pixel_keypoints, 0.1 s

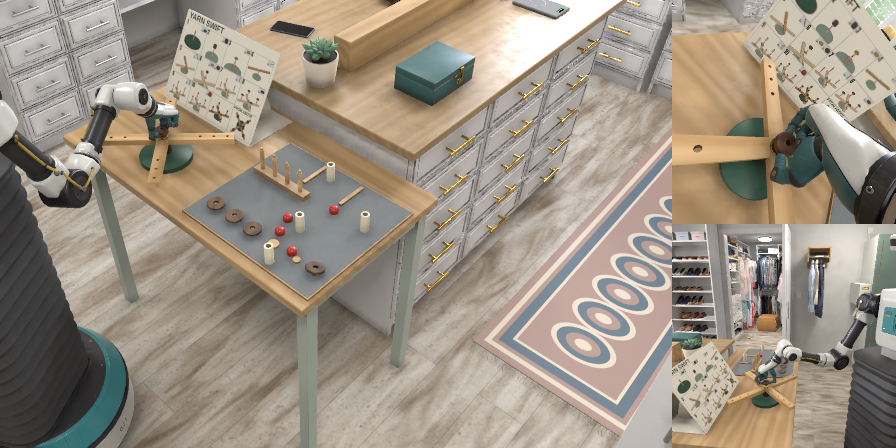R -510 -265 2018, -2 72 69, 44 -61 66, 19, tips 17 23 106, 17 69 108, 6 45 63, -10 43 55, -22 42 51. Base. Camera 2088, 2 -73 -69

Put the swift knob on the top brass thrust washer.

R321313500325368503330362498t501508498i501490496m500499501r500500500l501499501 B500500500
